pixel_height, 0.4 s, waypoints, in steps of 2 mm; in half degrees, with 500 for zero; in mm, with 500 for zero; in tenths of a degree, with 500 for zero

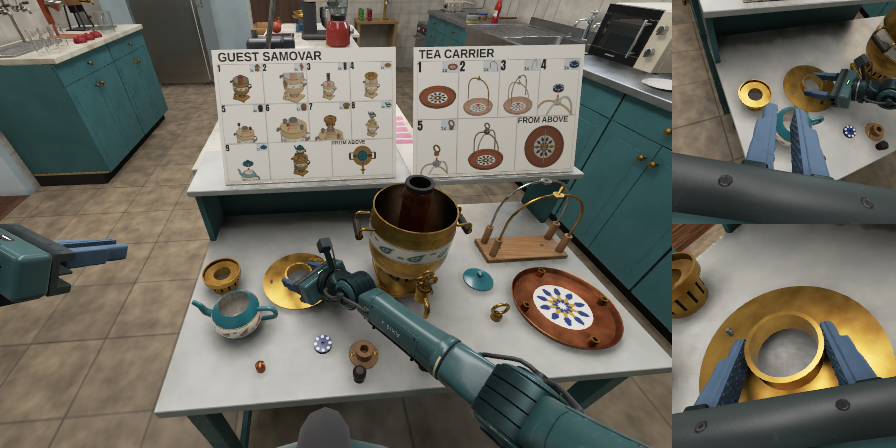R -89 578 496, -61 50 62, 71 1 70, 65. L -306 297 299, 36 58 73, 90 0 -44, 14. Base. Camera 1345, 0 64 76, 100 0 0

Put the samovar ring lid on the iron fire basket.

R298269391500500500491 B500500500
